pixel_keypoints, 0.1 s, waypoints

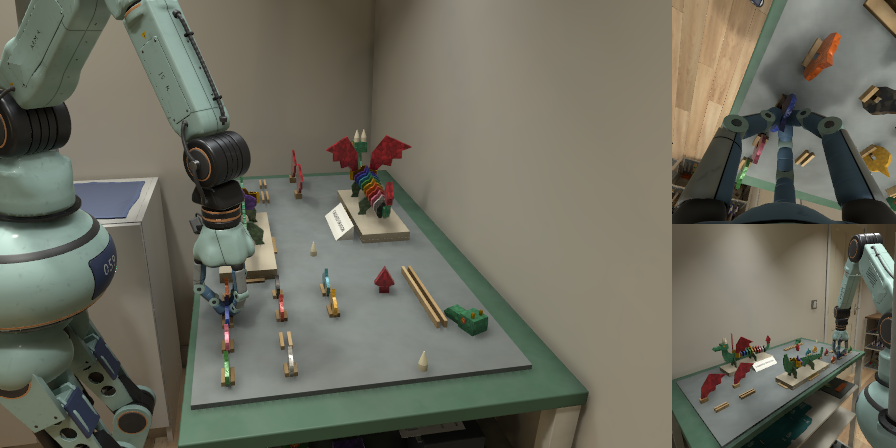R -179 135 884, -1 92 39, 98 -6 18, 3, tips 0 -11 147, 6 6 145, -7 6 145. Base. Camera 514, 1 -92 -39

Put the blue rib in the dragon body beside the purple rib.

R386507499386606499397605498t500514493i491490493m509490493 B500500500
